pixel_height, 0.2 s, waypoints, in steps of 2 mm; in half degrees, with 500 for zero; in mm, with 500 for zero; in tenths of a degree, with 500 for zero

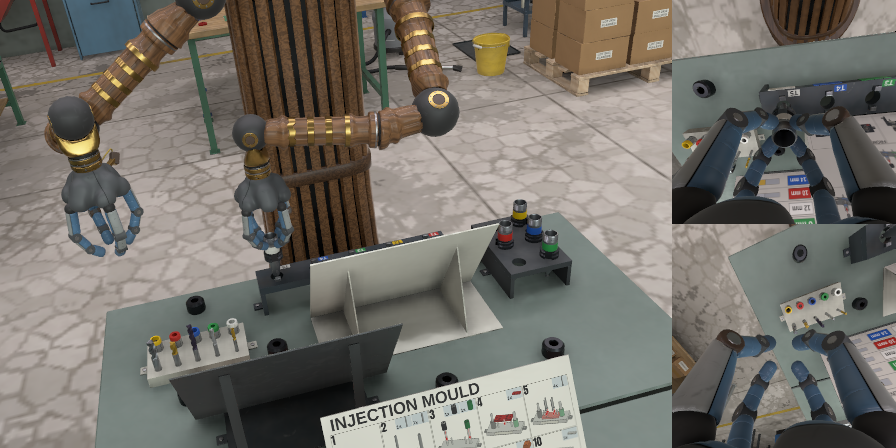R -541 729 1169, 1 100 0, 62 -1 -78, 40, tips 0 -30 179, 30 0 179, 0 30 179, -30 0 179. L -245 871 1351, 0 100 0, 61 0 79, 28, tips 0 25 176, 24 0 176, 0 -22 176, -23 0 176. Base. Camera 1884, -5 53 85, 100 10 0

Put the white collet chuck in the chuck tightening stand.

R112242578500500500501t500500499i500500500m500500500r500500500 L272249491500500500486t500480488i469502480m501529481r529499481 B500500500
